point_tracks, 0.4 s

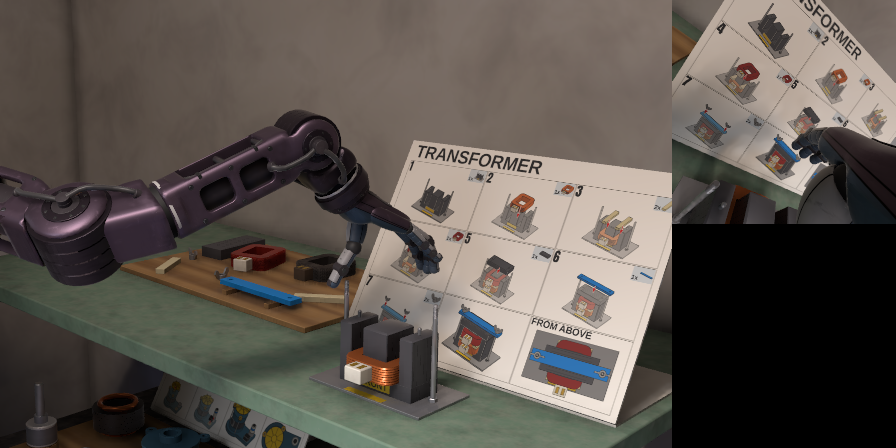R 52 64 1177, 3 97 23, 89 -14 44, 81, tips 12 -23 96, 18 102 96, 3 102 98, -10 102 95, -24 99 77. Base. Camera 454, 1 -98 -22
0: (376.3, 177.9, 1.150)
1: (341.7, 282.9, 1.155)
2: (414.3, 269.6, 1.200)
3: (0.012, -0.023, 0.096)
4: (0.018, 0.102, 0.096)
5: (0.003, 0.102, 0.098)
6: (-0.010, 0.102, 0.095)
7: (-0.024, 0.099, 0.077)
base: (0.000, 0.000, 0.000)

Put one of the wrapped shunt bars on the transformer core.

0: (317.9, 150.8, 1.212)
1: (310.1, 255.8, 1.207)
2: (370.6, 230.2, 1.264)
3: (0.012, -0.022, 0.096)
6: (-0.010, 0.103, 0.095)
